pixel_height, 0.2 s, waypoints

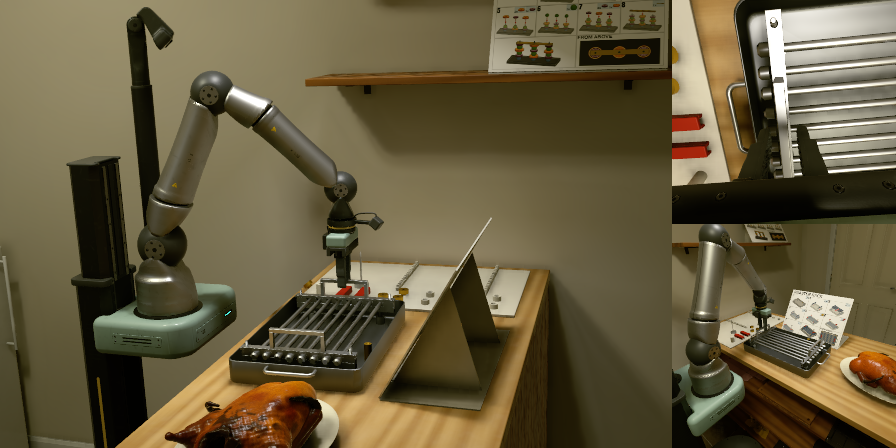R -5 584 1917, 0 100 -1, -29 -1 -96, 26. Base. Camera 690, -1 23 97, 100 4 0

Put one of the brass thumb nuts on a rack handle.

R343278110
